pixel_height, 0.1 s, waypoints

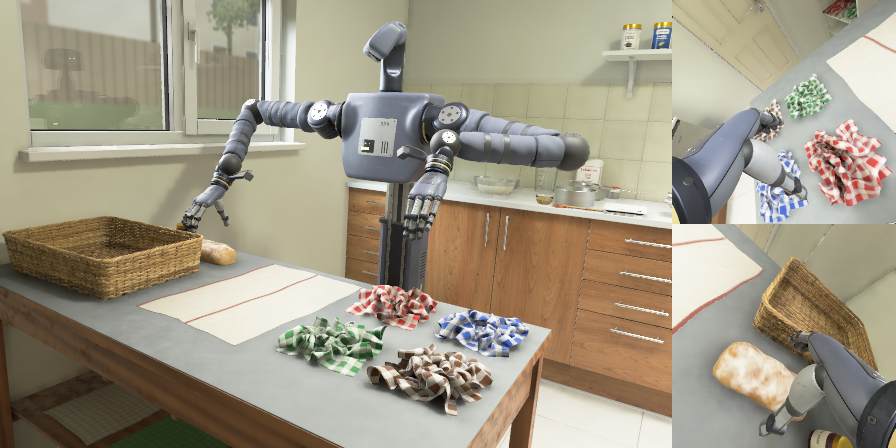R -387 363 1582, 0 100 1, -57 1 -82, 96, tips 15 -23 117, 21 117 118, 4 117 119, -13 118 115, -28 114 94. L 202 249 1161, 0 100 0, 50 0 86, 96, tips 15 12 123, 21 -106 124, 4 -106 125, -13 -107 122, -28 -104 102. Base. Camera 463, 1 21 98, 100 -4 0

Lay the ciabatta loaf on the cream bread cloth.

R209241056500502500500t500500500i500499500m500500500r500500500l500500501 L400238182500504500500t500500500 B500500500
